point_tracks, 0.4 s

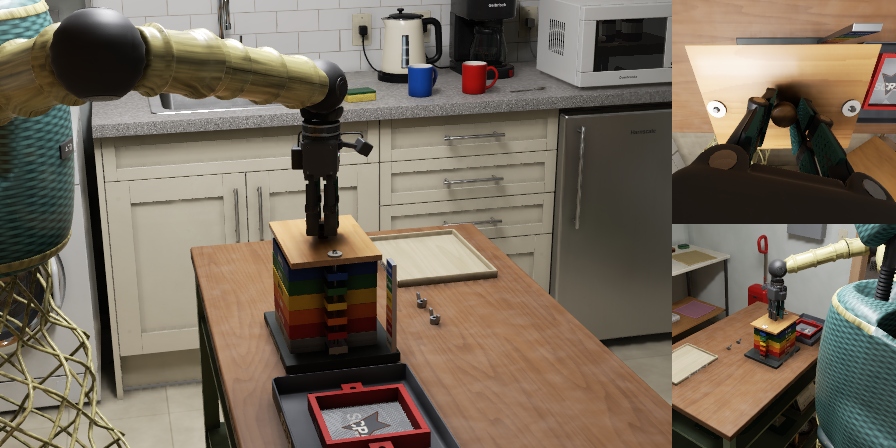R -23 -4 1739, 1 95 31, -7 31 -95, 29. Base. Camera 771, -2 -95 -32
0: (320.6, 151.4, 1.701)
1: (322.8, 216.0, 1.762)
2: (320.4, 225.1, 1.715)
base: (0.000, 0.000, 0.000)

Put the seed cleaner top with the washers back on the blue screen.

0: (320.6, 155.9, 1.703)
1: (323.2, 218.6, 1.772)
2: (320.1, 231.0, 1.710)
